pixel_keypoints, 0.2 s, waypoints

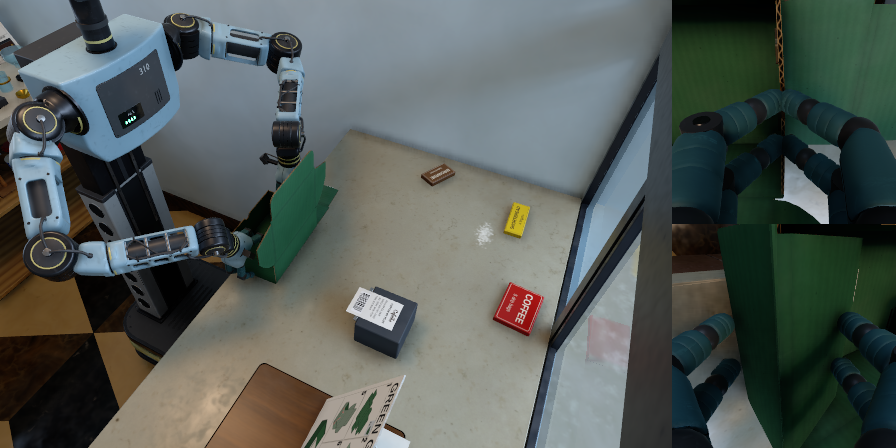R -221 86 1252, 22 26 94, 39 -91 16, 69, tips 18 -41 131, 19 44 132, -19 44 131, -19 -42 131. L -123 -75 1363, 0 68 73, 45 -65 61, 0, tips 18 4 130, 19 -7 130, -19 -6 130, -19 4 130. Base. Camera 1024, 0 -68 -73

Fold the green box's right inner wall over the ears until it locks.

R401522513410569503424529512t500503500i500497500m500495500r500504500 L453412502459455503453465500t500496498i500507497m500505497r500494497 B500500500
